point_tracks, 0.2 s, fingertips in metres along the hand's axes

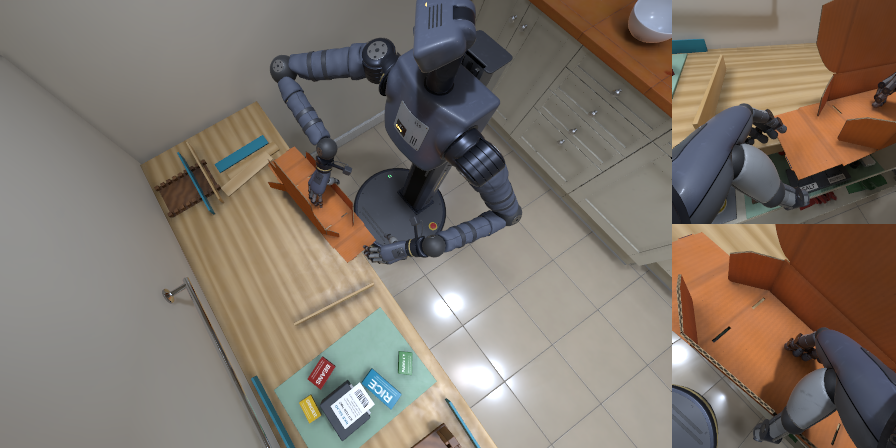R -30 -122 1268, 28 23 93, -61 79 -2, 96, tips 17 -10 123, 21 106 124, 4 106 125, -13 106 122, -28 104 102. L 150 68 1178, -37 -22 90, 84 -49 23, 78, tips 15 -1 125, 21 -93 126, 4 -93 125, -12 -94 122, -27 -94 107. Base. Camera 1995, -5 -31 -95
0: (317.6, 181.8, 1.156)
1: (336.4, 180.9, 1.269)
2: (318.6, 204.0, 1.267)
3 thumb: (0.017, -0.010, 0.123)
4 index: (0.021, 0.106, 0.124)
5 middle: (0.004, 0.106, 0.125)
6 ring: (-0.013, 0.106, 0.122)
7 little: (-0.028, 0.104, 0.102)
10: (393.1, 251.0, 1.070)
11: (386.2, 234.8, 1.189)
12: (364.8, 248.2, 1.167)
13 thumb: (0.015, -0.001, 0.125)
14 index: (0.021, -0.093, 0.126)
15 middle: (0.004, -0.093, 0.125)
16 ring: (-0.012, -0.094, 0.122)
17 little: (-0.027, -0.094, 0.107)
base: (0.000, 0.000, 0.000)

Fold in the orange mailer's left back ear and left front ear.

0: (315.3, 182.3, 1.175)
1: (336.5, 181.3, 1.281)
2: (319.4, 204.6, 1.284)
3 thumb: (0.014, -0.008, 0.123)
5 middle: (0.004, 0.104, 0.126)
10: (376.6, 244.1, 1.071)
11: (375.8, 228.9, 1.193)
12: (350.9, 243.2, 1.175)
13 thumb: (0.015, 0.005, 0.125)
14 index: (0.021, -0.099, 0.126)
15 middle: (0.004, -0.099, 0.125)
16 ring: (-0.012, -0.099, 0.122)
17 little: (-0.028, -0.099, 0.105)
